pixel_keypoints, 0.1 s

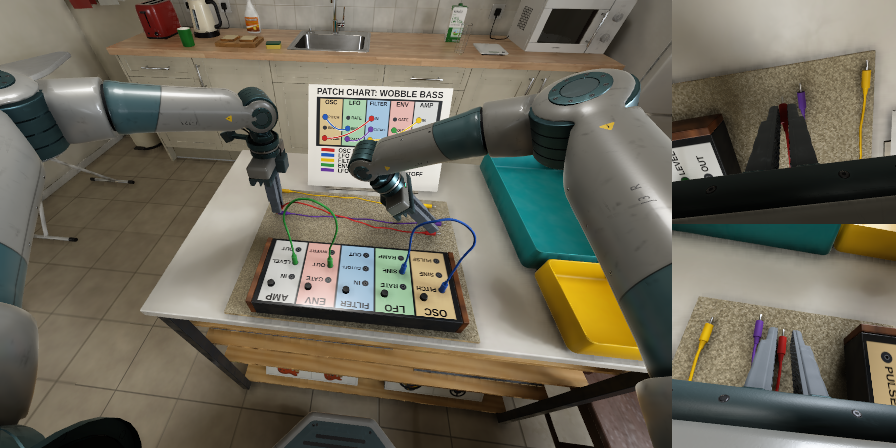R 250 1 695, 71 53 46, -11 73 -67, 18. L -158 -49 713, 0 67 74, 13 -73 67, 11. Base. Head 6 47. Camera 563, 0 -68 -74

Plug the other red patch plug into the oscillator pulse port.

R565468519591497517592513518 L433416500442468495439475505 B500500500
